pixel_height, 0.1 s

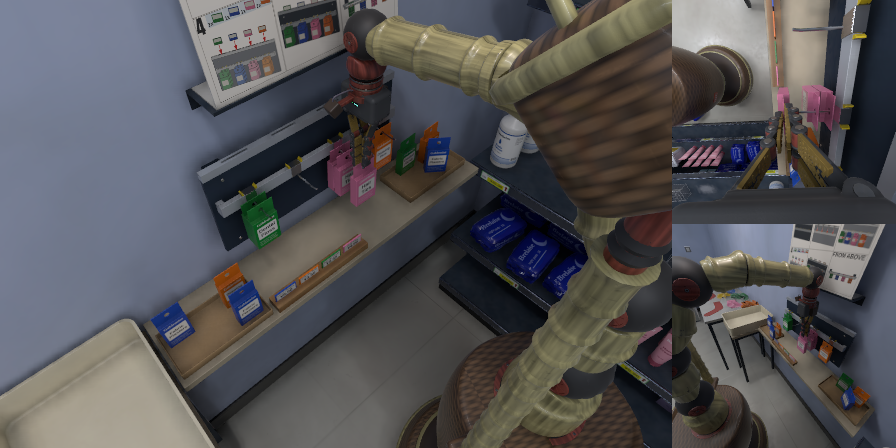R 38 659 738, -1 100 0, -65 -1 76, 1. Base. Camera 935, -3 77 64, 100 3 0

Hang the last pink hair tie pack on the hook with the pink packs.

R360155276500500500499 B500500500
